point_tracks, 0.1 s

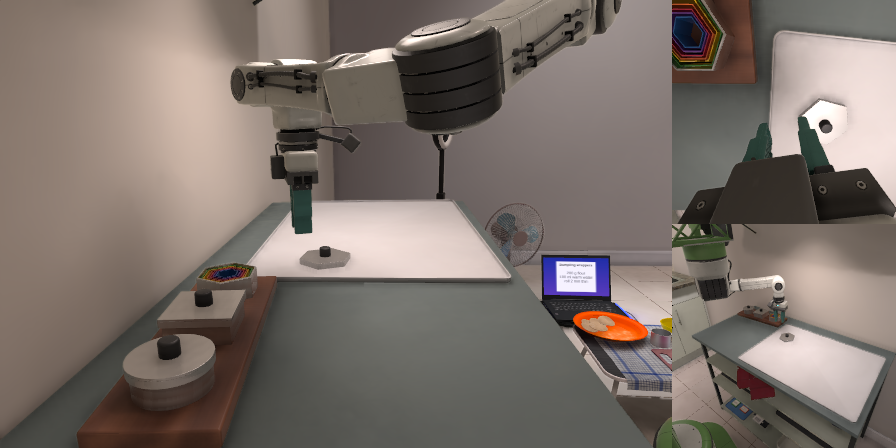R -58 -2 794, 2 97 24, -19 -24 95, 35. Base. Camera 289, -3 -97 -25
0: (297.5, 150.3, 0.765)
1: (302.6, 226.0, 0.768)
2: (298.8, 218.4, 0.821)
base: (0.000, 0.000, 0.000)

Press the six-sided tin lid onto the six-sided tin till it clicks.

0: (311.5, 152.3, 0.811)
1: (317.3, 223.6, 0.815)
2: (311.6, 216.5, 0.867)
